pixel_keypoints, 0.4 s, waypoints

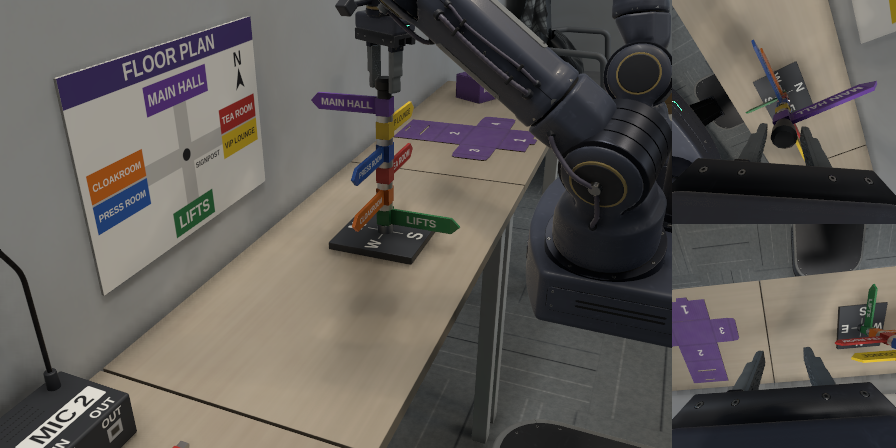R 268 -365 1422, 4 90 44, -43 41 -80, 52. L 87 -252 1216, 4 89 45, -58 -34 74, 45. Base. Camera 1381, -4 -90 -44

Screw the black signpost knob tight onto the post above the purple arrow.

R629151500 L547186500529289485565289516 B500500500
